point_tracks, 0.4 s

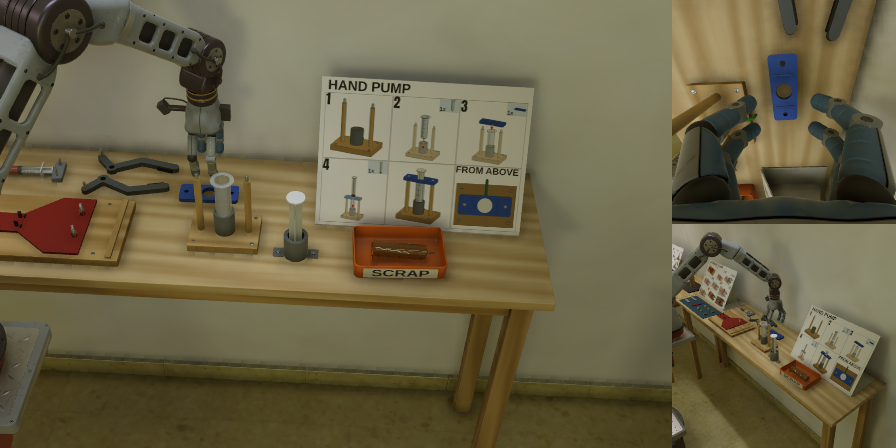R -263 -133 1793, -3 73 68, 5 -68 73, 59, tips 18 -38 146, 18 38 146, -18 38 146, -18 -38 147. Base. Camera 1228, 4 -73 -68
0: (202.6, 109.8, 1.711)
1: (203.5, 170.2, 1.763)
2: (209.5, 146.0, 1.822)
3: (0.018, -0.038, 0.146)
4: (0.018, 0.038, 0.146)
5: (-0.018, 0.038, 0.146)
6: (-0.018, -0.038, 0.147)
base: (0.000, 0.000, 0.000)

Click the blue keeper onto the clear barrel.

0: (203.3, 121.9, 1.730)
1: (204.3, 181.3, 1.783)
2: (210.2, 156.9, 1.841)
3: (0.018, -0.038, 0.147)
